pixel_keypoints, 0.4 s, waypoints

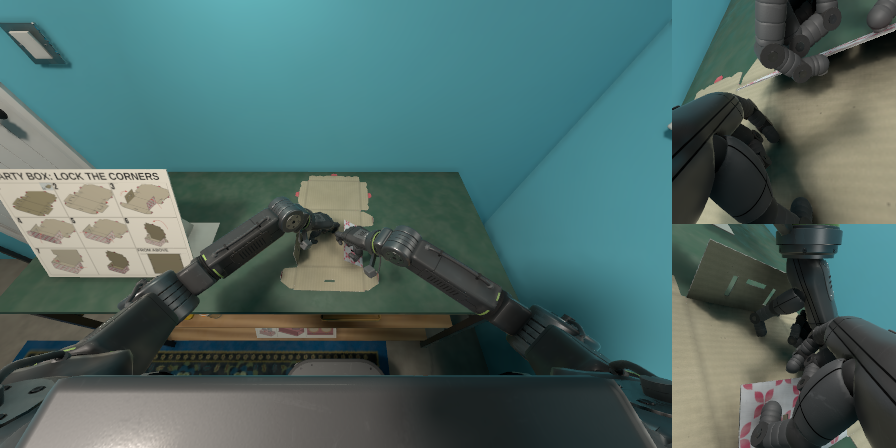R 28 76 650, -23 51 83, -67 -70 24, 18, tips 17 19 90, 14 62 92, 5 37 62, -8 34 55, -18 32 50. L -36 43 712, 0 59 81, -82 46 -33, 35, tips 13 -7 94, 13 -72 94, 5 -37 63, -8 -34 55, -18 -33 50. Base. Head 0 54. Camera 605, 0 -59 -81

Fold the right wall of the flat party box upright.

R522515533514552527503534530t497498501m500500500r500500500l500500500 L486486507480528503496514508t501500501i500495502m500500499l500500500 B500500500 E500499
